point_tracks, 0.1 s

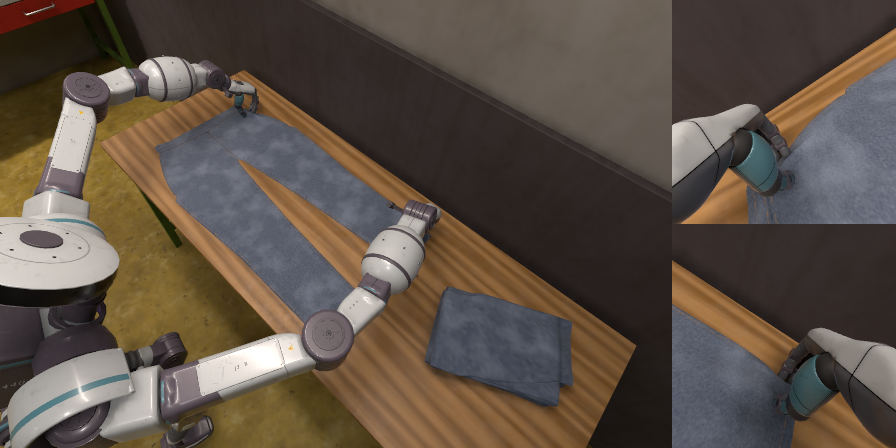R 295 24 1302, -4 56 83, 70 -58 42, 25, tips 21 34 153, 30 78 155, 6 81 154. L -381 -493 1623, -2 56 83, -70 58 -41, 25, tips 21 -34 153, 30 -77 155, 6 -80 155. Base. Camera 1102, 3 -56 -83
0: (427.5, 209.5, 1.203)
1: (415.3, 233.5, 1.292)
2: (423.1, 226.0, 1.311)
3: (0.021, 0.034, 0.153)
4: (0.030, 0.078, 0.155)
5: (0.006, 0.081, 0.154)
10: (242.7, 86.3, 1.523)
11: (243.6, 112.3, 1.614)
12: (251.8, 107.6, 1.632)
13: (0.021, -0.034, 0.153)
14: (0.030, -0.077, 0.155)
15: (0.006, -0.080, 0.155)
base: (0.000, 0.000, 0.000)

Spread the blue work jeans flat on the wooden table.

0: (426.5, 211.0, 1.205)
1: (415.0, 234.3, 1.296)
2: (421.6, 228.0, 1.313)
3: (0.021, 0.037, 0.153)
4: (0.030, 0.072, 0.155)
5: (0.006, 0.077, 0.154)
10: (242.2, 87.5, 1.525)
11: (243.9, 113.0, 1.617)
12: (250.6, 109.2, 1.632)
13: (0.022, -0.038, 0.153)
14: (0.030, -0.071, 0.155)
15: (0.006, -0.075, 0.155)
